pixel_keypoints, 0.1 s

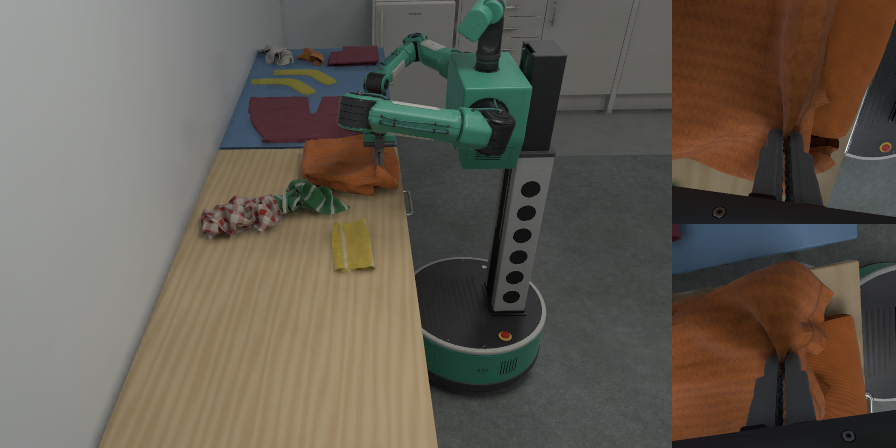R 157 -355 2323, 3 82 57, 100 -1 -4, 3. L 154 -222 2129, 2 82 57, 100 -1 -3, 4. Base. Camera 1896, -3 -82 -57

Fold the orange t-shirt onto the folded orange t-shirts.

R538312493536355493539355493 L539352493541398493537398493 B500500500
